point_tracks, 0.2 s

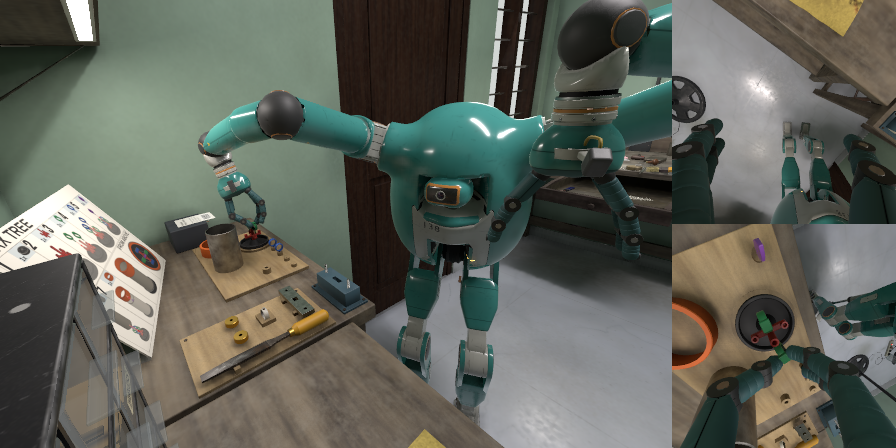R -245 -7 907, 37 88 29, 90 -42 12, 11, tips 0 -10 146, 12 10 147, -12 27 146. L 294 18 414, 8 92 38, -91 -9 40, 126, tips 0 75 145, 12 -74 147, -12 -74 147. Base. Camera 415, -8 -92 -38
0: (231.7, 182.8, 0.873)
1: (245.8, 223.0, 0.905)
2: (255.9, 218.5, 0.909)
3: (0.000, -0.010, 0.146)
4: (0.012, 0.010, 0.147)
5: (-0.012, 0.027, 0.146)
10: (575.3, 145.2, 0.368)
11: (494.5, 231.5, 0.444)
12: (626.7, 243.2, 0.385)
13: (0.000, 0.075, 0.145)
14: (0.012, -0.074, 0.147)
15: (-0.012, -0.074, 0.147)
base: (0.000, 0.000, 0.000)

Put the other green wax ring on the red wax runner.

0: (231.8, 183.2, 0.873)
1: (247.8, 222.6, 0.907)
2: (254.2, 219.7, 0.909)
3: (0.000, -0.008, 0.145)
4: (0.012, 0.004, 0.145)
10: (575.0, 145.1, 0.368)
11: (494.3, 231.4, 0.444)
12: (626.5, 243.1, 0.385)
